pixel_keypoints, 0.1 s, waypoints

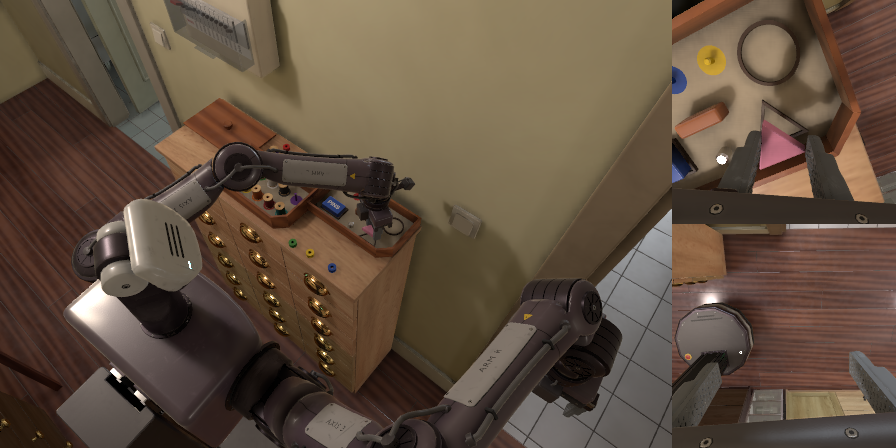R 336 276 781, 2 56 83, 80 48 -35, 110. L 99 13 1224, 2 56 83, 33 78 -54, 38. Base. Camera 1087, -2 -56 -83

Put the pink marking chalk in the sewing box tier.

R723708499661708499734777499 L538472515539522515532501512 B501500500
